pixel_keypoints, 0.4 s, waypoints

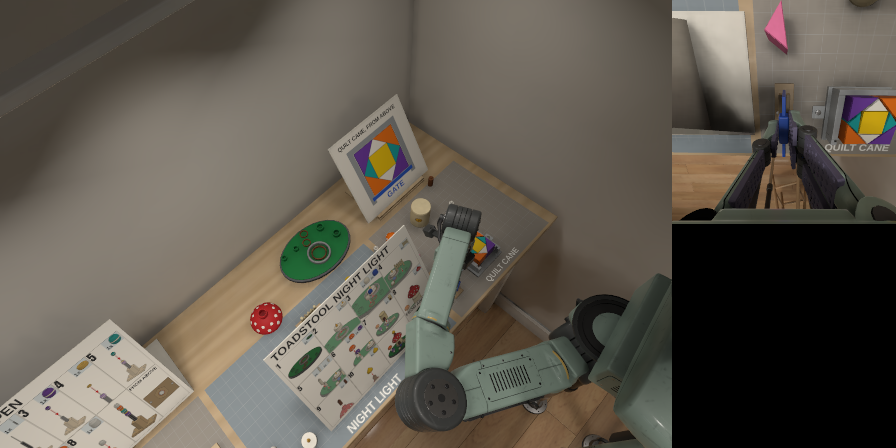R 288 121 1103, 11 50 86, 72 -64 28, 11. Base. Camera 1119, -11 -50 -86

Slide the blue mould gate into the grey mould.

R622515442611555449619547446 B500500500
